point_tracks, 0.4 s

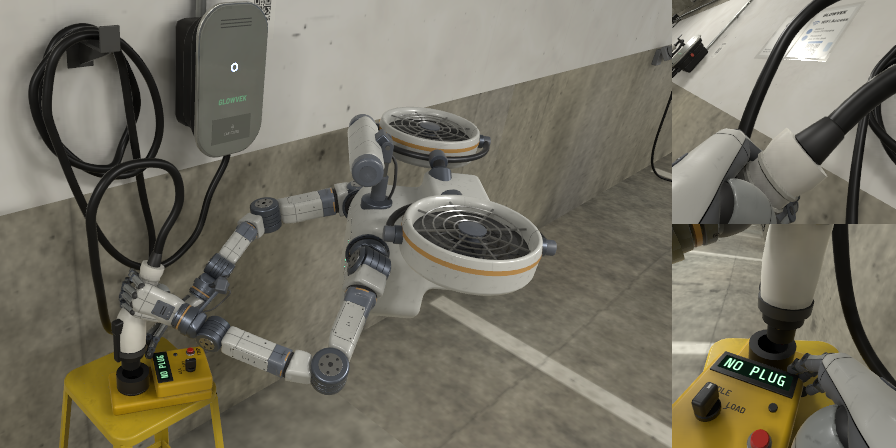R -375 305 1561, 0 100 3, -91 1 -40, 96, tips 15 -19 119, 22 114 120, 4 115 121, -12 107 122, -28 104 102. L -444 113 1440, -67 -45 60, 57 21 80, 0, tips 16 -42 120, 21 -49 124, 4 -42 121, -12 -47 122, -28 -57 109. Camera 1770, 12 -87 -48
0: (176.8, 301.2, 1.557)
1: (201.6, 349.2, 1.584)
2: (152.2, 353.8, 1.537)
3: (0.015, -0.019, 0.119)
4: (0.022, 0.114, 0.120)
5: (0.004, 0.115, 0.121)
6: (-0.012, 0.107, 0.122)
7: (-0.028, 0.104, 0.102)
10: (160.0, 303.0, 1.368)
11: (135.9, 275.0, 1.448)
12: (128.5, 273.7, 1.432)
13: (0.016, -0.042, 0.120)
14: (0.021, -0.049, 0.124)
15: (0.004, -0.042, 0.121)
16: (-0.012, -0.047, 0.122)
17: (-0.028, -0.057, 0.109)

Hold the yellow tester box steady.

0: (176.4, 301.8, 1.559)
1: (202.1, 349.4, 1.587)
2: (152.7, 354.7, 1.541)
3: (0.014, -0.018, 0.118)
4: (0.021, 0.105, 0.123)
5: (0.005, 0.109, 0.123)
6: (-0.013, 0.106, 0.122)
7: (-0.028, 0.104, 0.103)
10: (161.0, 303.7, 1.366)
11: (137.0, 276.2, 1.446)
12: (129.6, 274.8, 1.431)
13: (0.021, -0.074, 0.102)
14: (0.019, -0.028, 0.113)
15: (0.005, -0.039, 0.118)
17: (-0.028, -0.056, 0.108)
